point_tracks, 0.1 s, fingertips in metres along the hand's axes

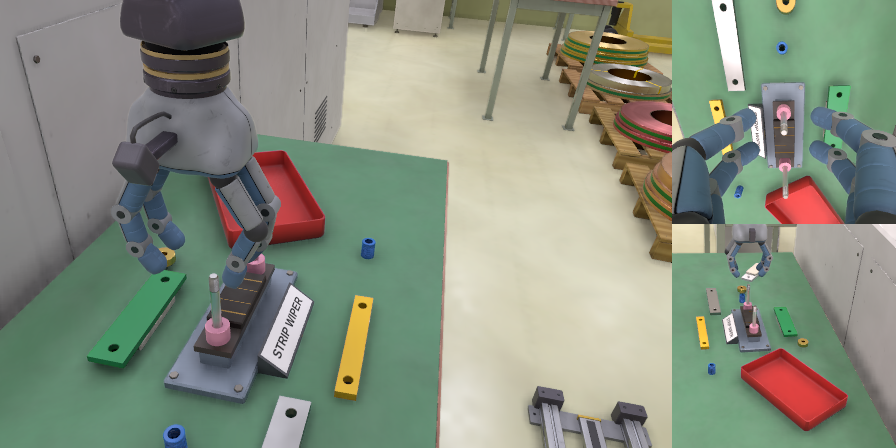R -116 25 458, -7 84 54, -98 -16 12, 50, tips 19 -33 147, 18 33 146, -18 33 146, -18 -33 146. Base. Camera 433, 6 -84 -54
0: (190.7, 121.7, 0.393)
1: (240.1, 258.4, 0.454)
2: (163.5, 244.9, 0.462)
3 thumb: (0.019, -0.033, 0.147)
4 index: (0.018, 0.033, 0.146)
5 middle: (-0.018, 0.033, 0.146)
6 ring: (-0.018, -0.033, 0.146)
base: (0.000, 0.000, 0.000)

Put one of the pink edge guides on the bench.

0: (196.7, 184.5, 0.423)
1: (242.9, 305.1, 0.483)
2: (169.9, 291.4, 0.492)
3 thumb: (0.019, -0.034, 0.147)
4 index: (0.018, 0.034, 0.146)
6 ring: (-0.018, -0.034, 0.146)
